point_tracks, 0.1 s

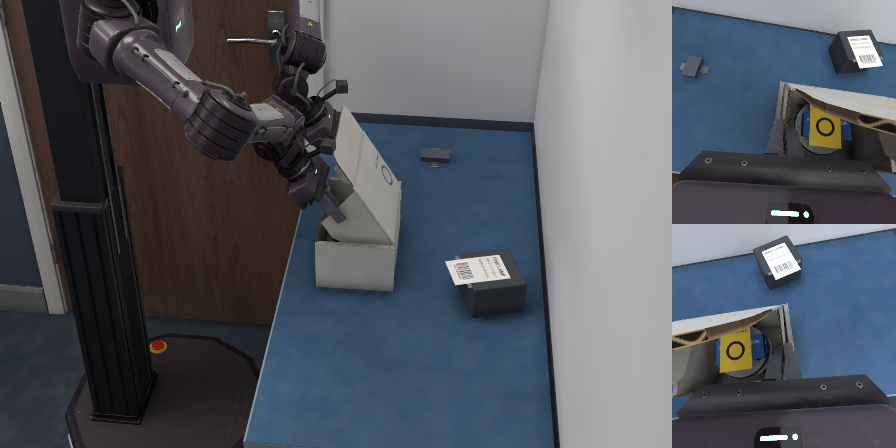R 6 -18 1990, 60 69 41, -16 61 -77, 2. L 32 -142 2155, 61 67 42, -7 57 -82, 2. Base. Camera 1351, 0 -80 -60
0: (301.0, 171.1, 1.941)
1: (339.0, 210.4, 1.999)
2: (337.2, 217.3, 1.982)
10: (315.3, 116.8, 2.104)
11: (349.5, 159.5, 2.146)
12: (350.0, 154.0, 2.164)
base: (0.000, 0.000, 0.000)

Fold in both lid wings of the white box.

0: (300.8, 171.2, 1.941)
1: (339.6, 207.5, 2.007)
2: (336.1, 220.4, 1.974)
10: (315.2, 116.9, 2.105)
11: (348.9, 160.1, 2.146)
12: (349.6, 154.4, 2.166)
